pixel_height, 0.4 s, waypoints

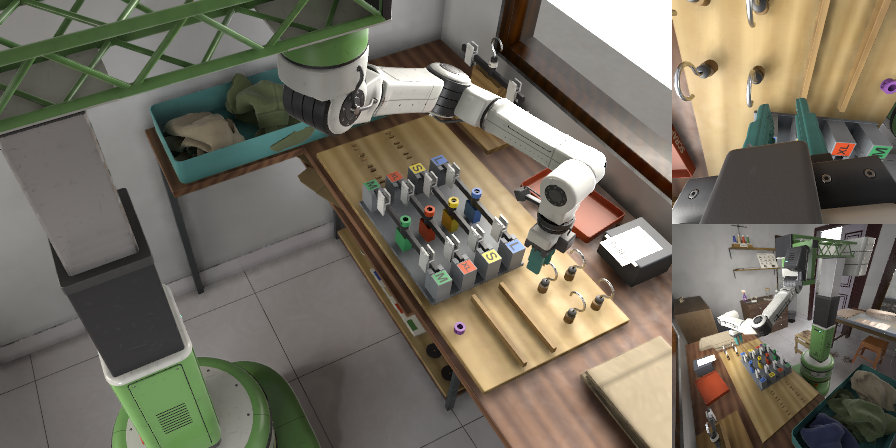R 405 1084 848, -1 100 0, -72 -1 -70, 26. Base. Camera 1223, -1 75 66, 100 2 0

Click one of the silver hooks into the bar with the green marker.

R581288130499536499500 B500500500
